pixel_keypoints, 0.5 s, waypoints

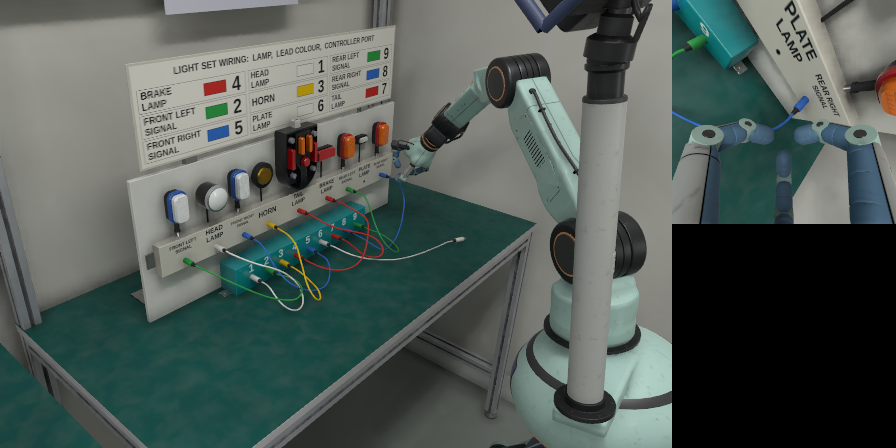R 193 -153 1691, -43 47 77, 36 -70 62, 25, tips 0 -21 133, 18 10 132, -18 10 133. Base. Camera 774, 2 -90 -44

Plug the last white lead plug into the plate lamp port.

R596408465573444476586432474t500500500i500500500m500500500 B500500500
